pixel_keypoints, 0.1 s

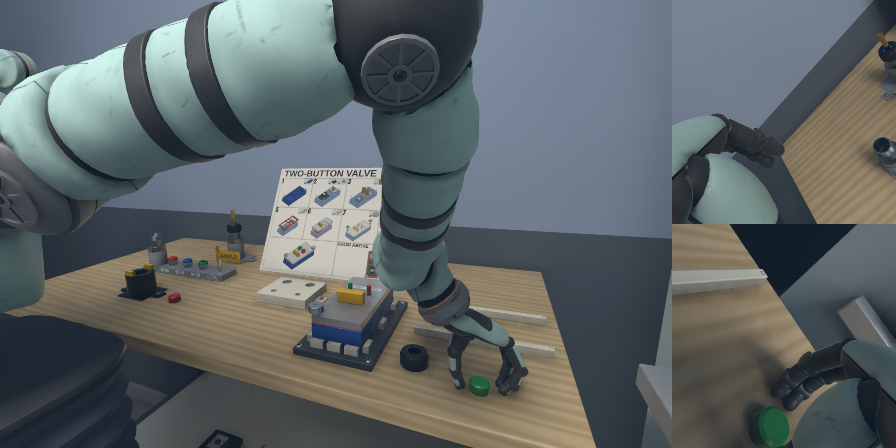R 192 209 475, 3 98 21, 99 0 -15, 40, tips 13 13 105, 20 66 105, 6 66 105. L -635 -176 885, 3 98 21, -41 20 -89, 81, tips 13 10 103, 18 -89 104, 3 -90 105. Base. Camera 321, -3 -98 -21

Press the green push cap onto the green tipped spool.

R648607500624732499663736502t500505500i500495500m500495500 L234316500220393500263392500 B500500500
